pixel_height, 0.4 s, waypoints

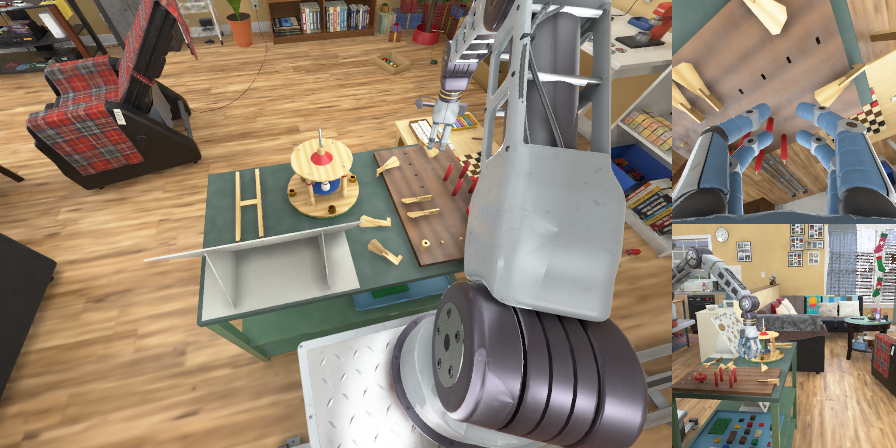R 330 561 711, 8 100 -2, 32 0 95, 28, tips 18 -22 147, 18 21 147, -18 22 147, -18 -22 147. Base. Camera 703, 0 82 57, 100 0 0

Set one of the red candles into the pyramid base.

R449153130500470499500t500500500i500500500m500500500r500500500 B500500500
